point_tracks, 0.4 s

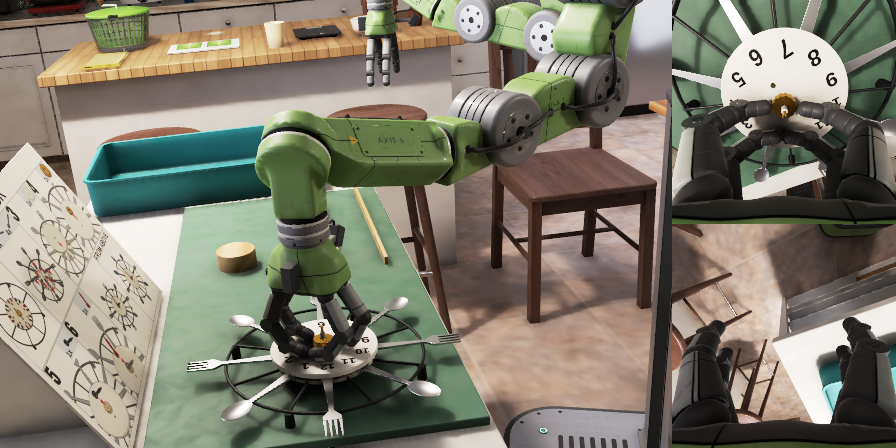R 113 -354 1886, 8 93 37, -23 38 -90, 126, tips 18 -74 147, 18 74 147, -18 74 147, -18 -74 147. L -23 155 966, 9 93 37, 89 9 -44, 25, tips 18 21 131, 18 -20 131, -18 -8 130, -18 8 130. Base. Camera 1362, -8 -93 -37
0: (380.0, 21.2, 1.842)
1: (388.2, 66.7, 1.952)
2: (377.5, 79.7, 1.821)
3: (0.018, -0.074, 0.147)
4: (0.018, 0.074, 0.147)
5: (-0.018, 0.074, 0.147)
6: (-0.018, -0.074, 0.147)
10: (306.2, 261.2, 0.922)
11: (332.5, 354.5, 0.956)
12: (299.7, 348.5, 0.975)
13: (0.018, 0.021, 0.131)
14: (0.018, -0.020, 0.131)
15: (-0.018, -0.008, 0.130)
16: (-0.018, 0.008, 0.130)
base: (0.000, 0.000, 0.000)

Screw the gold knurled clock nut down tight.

0: (380.0, 21.2, 1.842)
1: (388.3, 66.8, 1.952)
2: (377.6, 79.6, 1.820)
10: (306.3, 261.2, 0.922)
11: (324.9, 353.0, 0.960)
12: (307.1, 349.8, 0.971)
13: (0.018, 0.007, 0.125)
14: (0.018, -0.003, 0.122)
15: (-0.018, 0.007, 0.121)
16: (-0.018, -0.007, 0.121)
